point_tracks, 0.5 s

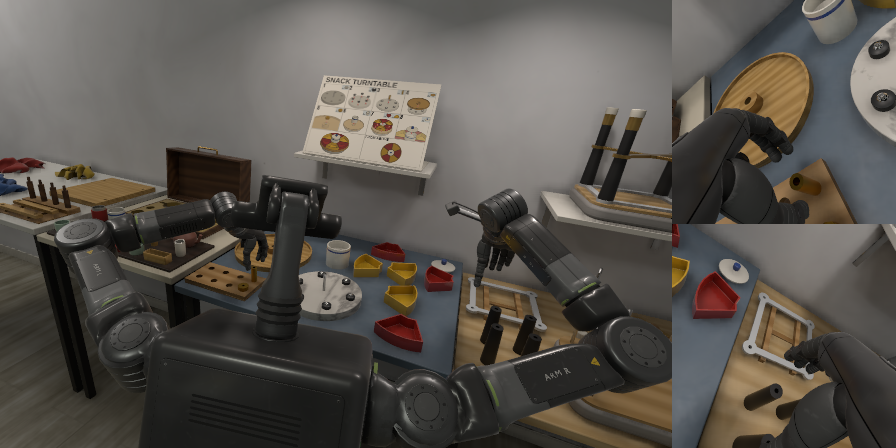R 364 121 867, -8 93 37, 55 -27 79, 96, tips 15 -12 123, 21 106 124, 4 106 125, -13 107 122, -28 104 102. L -245 113 1055, -8 93 37, -35 32 -88, 48, tips 15 -15 125, 24 -78 125, 7 -78 125, -10 -40 66, -21 -39 59. Base. Camera 594, 8 -93 -37
0: (494.1, 227.1, 0.822)
1: (476.6, 281.1, 0.821)
2: (487.0, 263.4, 0.912)
3: (0.015, -0.012, 0.123)
4: (0.021, 0.106, 0.124)
5: (0.004, 0.106, 0.125)
6: (-0.013, 0.107, 0.122)
7: (-0.028, 0.104, 0.102)
10: (253.4, 223.7, 1.011)
11: (247.2, 265.3, 1.026)
12: (259.7, 256.0, 1.085)
13: (0.015, -0.015, 0.125)
14: (0.024, -0.078, 0.125)
15: (0.007, -0.078, 0.125)
16: (-0.010, -0.040, 0.066)
17: (-0.021, -0.039, 0.059)
base: (0.000, 0.000, 0.000)

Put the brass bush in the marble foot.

0: (494.2, 227.2, 0.822)
1: (476.6, 281.2, 0.821)
2: (487.1, 263.5, 0.912)
10: (253.1, 232.1, 1.021)
11: (248.0, 272.3, 1.040)
12: (258.5, 264.4, 1.089)
13: (0.015, -0.021, 0.125)
14: (0.024, -0.072, 0.125)
15: (0.007, -0.072, 0.125)
16: (-0.010, -0.040, 0.065)
17: (-0.022, -0.039, 0.059)
